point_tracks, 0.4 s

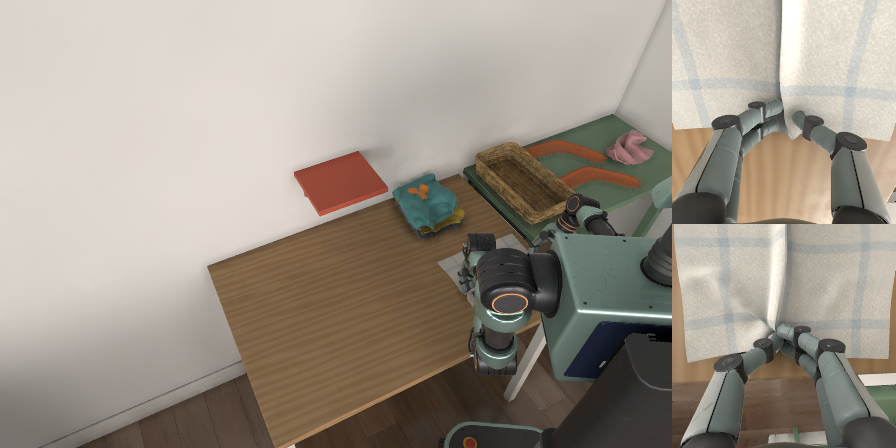R 648 118 1598, -37 72 58, -45 -69 57, 0, tips 0 -9 146, 12 1 146, -12 3 148. L 422 203 1537, 9 62 78, 40 69 -60, 12, tips 0 18 145, 12 -10 147, -12 -13 146. Base. Camera 1297, -3 -68 -74
0: (557.2, 233.1, 1.528)
1: (535.7, 261.4, 1.592)
2: (531.6, 256.9, 1.604)
3: (0.000, -0.009, 0.146)
4: (0.012, 0.001, 0.146)
5: (-0.012, 0.003, 0.148)
10: (474.6, 266.7, 1.443)
11: (472.6, 291.6, 1.527)
12: (466.8, 283.7, 1.546)
13: (0.000, 0.018, 0.145)
14: (0.012, -0.010, 0.147)
15: (-0.012, -0.013, 0.146)
base: (0.000, 0.000, 0.000)

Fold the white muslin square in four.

0: (557.1, 233.1, 1.528)
1: (535.6, 261.4, 1.593)
2: (531.5, 256.9, 1.604)
3: (0.000, 0.000, 0.143)
4: (0.012, -0.003, 0.145)
5: (-0.012, -0.005, 0.144)
10: (474.4, 267.9, 1.446)
11: (471.2, 291.3, 1.533)
12: (467.7, 286.3, 1.545)
13: (0.000, 0.012, 0.145)
14: (0.012, -0.001, 0.147)
15: (-0.012, -0.005, 0.147)
